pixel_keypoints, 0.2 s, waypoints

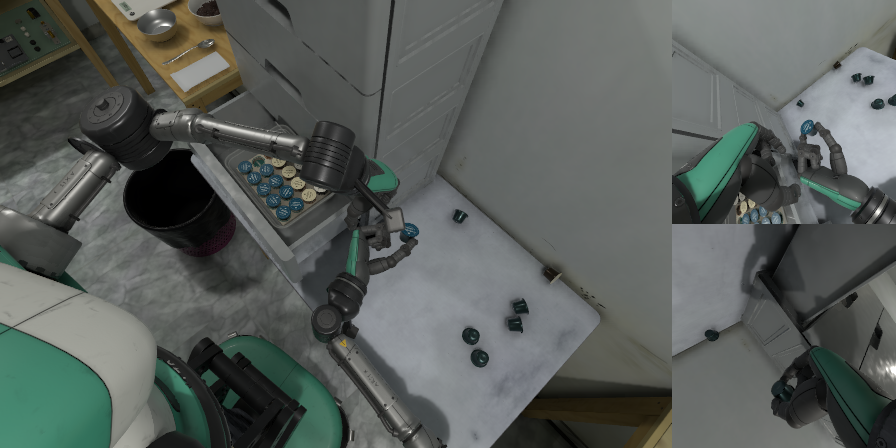R 131 22 696, 91 -41 4, -34 -69 64, 13, tips 15 28 124, 15 66 125, 7 45 63, -10 43 56, -22 42 51. L 53 -16 630, -13 53 84, -75 50 -44, 32, tips 15 -14 124, 15 -79 125, 6 -44 74, -10 -40 66, -21 -39 60. Base. Camera 850, -3 -43 -90

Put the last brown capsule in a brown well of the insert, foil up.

R498558493557520486553508476t501510498i501490498m500500500r500500500l500500500 L576419508540498502563477507t500500500i500500500m500500500r500500500l501500500 B500500500
